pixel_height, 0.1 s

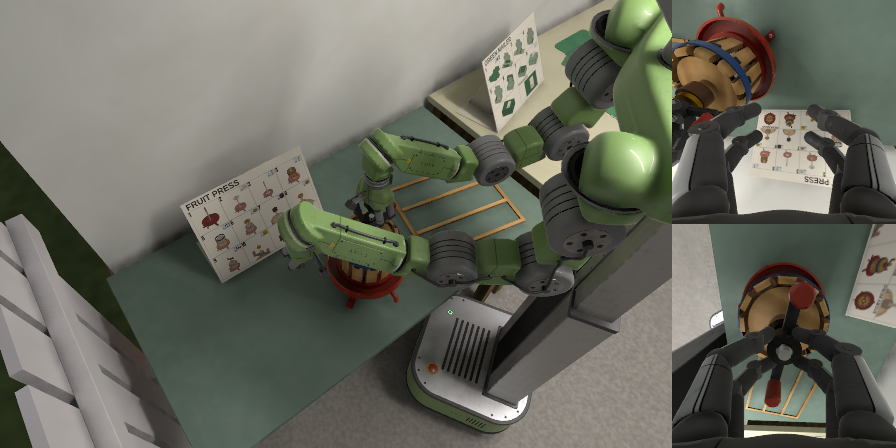R 93 967 675, -1 100 -1, -67 0 75, 17, tips 20 -16 146, 18 17 146, -18 18 146, -18 -17 145. L -61 950 560, 1 94 33, -88 16 -44, 51, tips 18 33 146, 18 -33 146, -18 -34 146, -18 33 146. Base. Camera 1220, 0 83 56, 100 0 0

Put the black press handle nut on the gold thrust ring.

R370216256500500500503t500498500i500501500m500501500r500498500 L310251270500500500501i500500500m500499500r500501500 B500500500
